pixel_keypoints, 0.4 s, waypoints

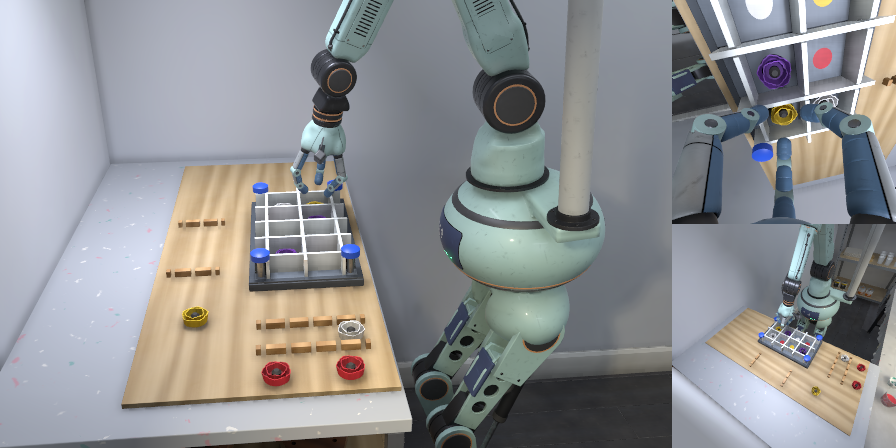R -39 -81 1441, -14 82 55, -81 -41 41, 40, tips 0 -27 147, 25 14 147, -25 15 147. Base. Camera 685, 0 -89 -45

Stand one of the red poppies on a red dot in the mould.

R494401397502490405474482392t500500500i499500500m501499500 B500500500
